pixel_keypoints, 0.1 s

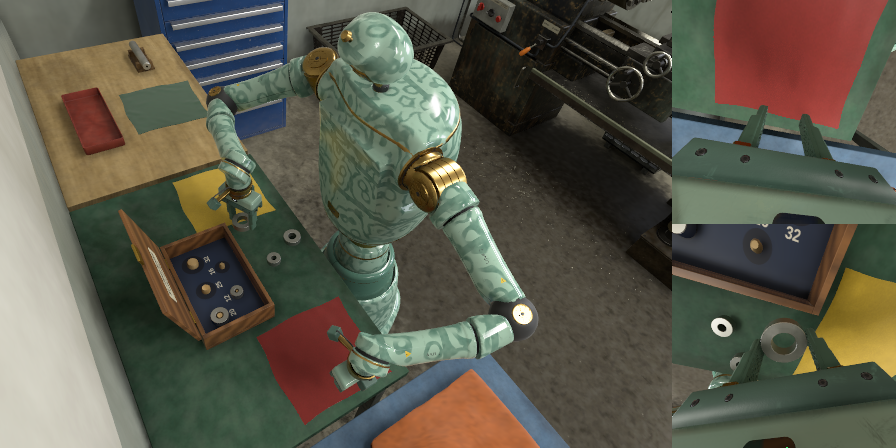R -267 -11 1258, -10 64 77, -87 -42 24, 58. L 29 353 1013, -20 50 84, 84 -36 41, 45. Base. Camera 1077, 10 -63 -77

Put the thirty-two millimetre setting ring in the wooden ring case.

R387459477403509481381496477 L524708500 B500500500
